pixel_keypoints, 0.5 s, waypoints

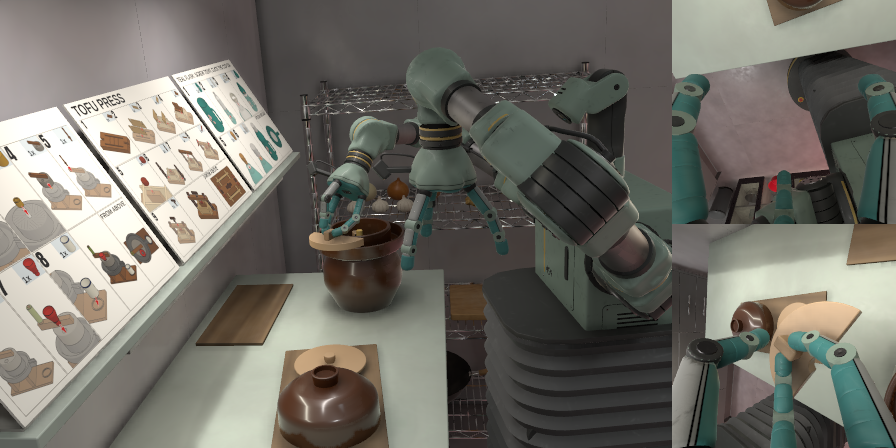R -12 9 1450, -37 88 -30, 49 46 74, 19, tips 0 -25 147, 13 6 148, -12 6 148. L 161 31 997, 8 95 30, -21 -27 94, 142, tips 0 82 147, 71 -41 147, -71 -41 147. Base. Camera 1524, -8 -95 -30

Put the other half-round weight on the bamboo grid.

R515409577515472572516480566t500500500i484496492m516496492 L604411500 B500500500
